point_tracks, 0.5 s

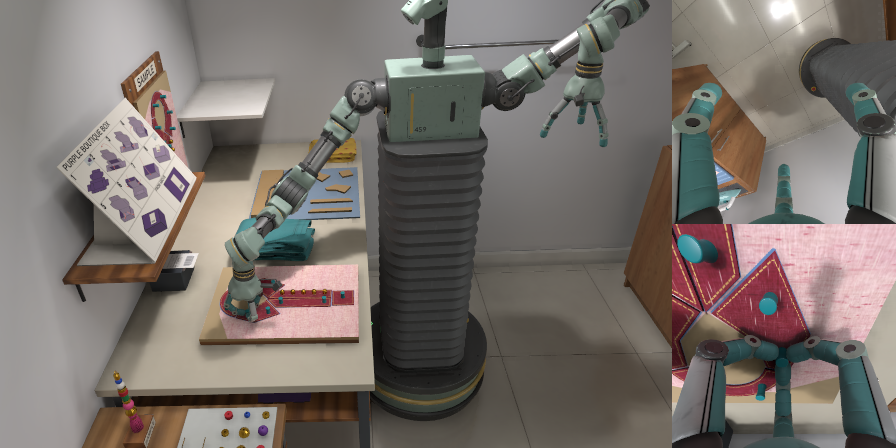R -254 264 1534, -3 84 55, -51 46 -73, 11, tips 0 -16 130, 11 6 130, -12 5 129. L 626 -242 1391, 5 83 55, -100 5 2, 142, tips 0 82 147, 71 -41 147, -71 -41 147. Base. Camera 1073, -5 -84 -55
0: (243.9, 282.4, 1.468)
1: (249.9, 311.6, 1.545)
2: (243.1, 317.9, 1.522)
3: (0.000, -0.016, 0.130)
4: (0.011, 0.006, 0.130)
5: (-0.012, 0.005, 0.129)
10: (584.3, 85.3, 1.325)
11: (543.6, 131.8, 1.393)
12: (606.2, 128.5, 1.389)
13: (0.000, 0.082, 0.147)
14: (0.071, -0.041, 0.147)
15: (-0.071, -0.041, 0.147)
base: (0.000, 0.000, 0.000)

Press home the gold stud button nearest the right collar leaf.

0: (249.5, 268.9, 1.465)
1: (256.1, 298.5, 1.543)
2: (249.0, 305.0, 1.519)
3: (0.000, -0.011, 0.132)
4: (0.009, 0.006, 0.132)
5: (-0.016, 0.009, 0.132)
10: (584.4, 85.0, 1.326)
11: (543.7, 131.5, 1.393)
12: (606.3, 128.3, 1.390)
